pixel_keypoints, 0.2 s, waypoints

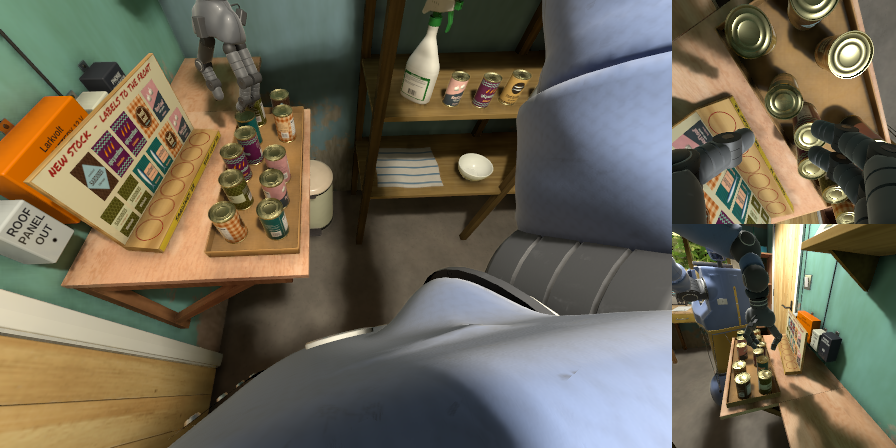R -247 -302 605, -9 68 73, 88 40 -26, 59, tips 0 -43 177, 15 38 178, -15 38 178. Base. Camera 500, 0 -54 -84

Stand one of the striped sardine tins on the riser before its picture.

R392226556391309537417317553t500504500i500499500m500499500 B500500500
